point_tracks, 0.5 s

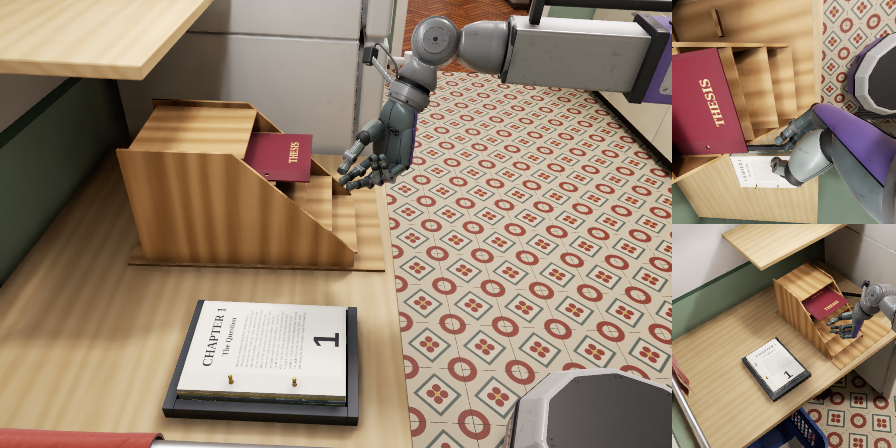R 18 -76 739, -70 65 -29, 22 59 78, 17, tips 15 32 122, 24 64 123, 6 63 123, -9 31 78, -18 32 70. Base. Camera 576, 4 -79 -62
0: (398.2, 128.0, 0.774)
1: (344.1, 165.6, 0.725)
2: (348.8, 181.6, 0.753)
3: (0.015, 0.032, 0.122)
4: (0.024, 0.064, 0.123)
5: (0.006, 0.063, 0.123)
6: (-0.009, 0.031, 0.078)
7: (-0.018, 0.032, 0.070)
base: (0.000, 0.000, 0.000)

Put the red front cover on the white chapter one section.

0: (381.2, 102.8, 0.851)
1: (330.9, 134.0, 0.799)
2: (335.6, 150.2, 0.828)
3: (0.014, 0.032, 0.122)
7: (-0.018, 0.032, 0.071)
